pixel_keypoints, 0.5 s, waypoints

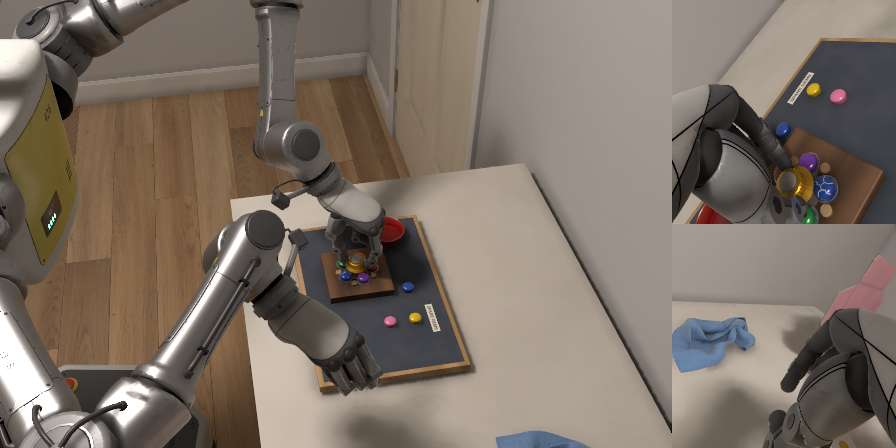R 30 207 1137, 37 72 59, 65 25 -72, 9, tips 17 32 122, 18 69 124, 7 47 80, -11 44 71. L 35 58 1442, 1 73 68, -95 -20 23, 16, tips 15 -28 134, 17 -72 136, 7 -48 68, -11 -47 60. Base. Camera 1082, -2 -74 -68

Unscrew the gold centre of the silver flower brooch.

R488641501515723499528734502t500500500i499500500m500500500r500500499 L520470500519536508522562492t500503500i500496500m500501512r500503511 B500500500
